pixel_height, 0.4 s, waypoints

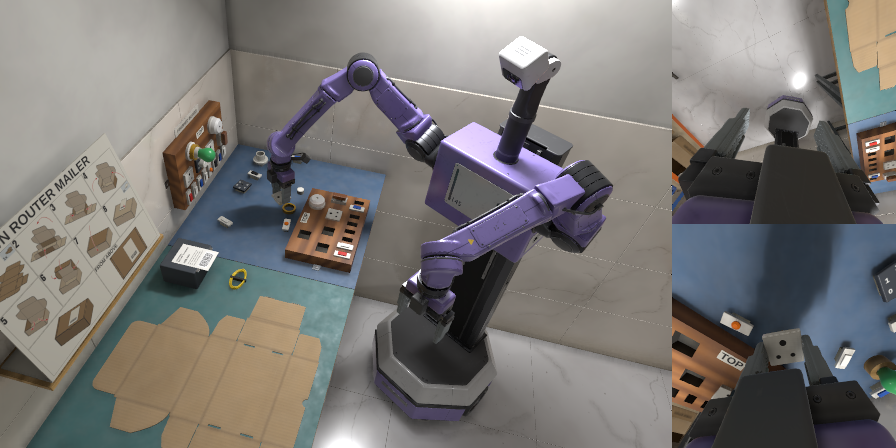R -108 1080 1252, 0 100 0, -60 0 80, 49. L 256 889 624, 0 100 0, -69 0 72, 94. Base. Camera 1162, 5 69 72, 100 -7 0

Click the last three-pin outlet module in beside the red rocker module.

R303218082499557500490 L419320273 B500500500
